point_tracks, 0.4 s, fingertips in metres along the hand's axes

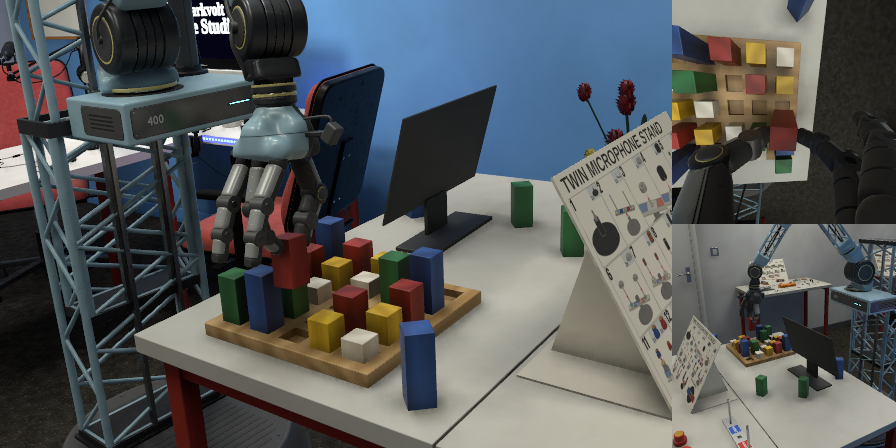R -66 15 1049, 8 98 18, -63 19 -75, 29, tips 0 -28 175, 30 97 175, 0 24 177, -30 96 175. Camera 1302, -7 -95 -31
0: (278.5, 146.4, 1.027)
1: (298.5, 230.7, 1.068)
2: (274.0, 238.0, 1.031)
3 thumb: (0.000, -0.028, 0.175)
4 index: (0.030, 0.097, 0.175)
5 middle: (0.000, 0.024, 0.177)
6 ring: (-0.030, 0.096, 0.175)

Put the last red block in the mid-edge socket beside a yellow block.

0: (285.8, 191.3, 1.040)
1: (302.1, 274.6, 1.073)
2: (285.3, 280.5, 1.047)
3 thumb: (0.000, -0.007, 0.167)
4 index: (0.030, 0.096, 0.176)
5 middle: (0.000, -0.010, 0.162)
6 ring: (-0.030, 0.096, 0.176)
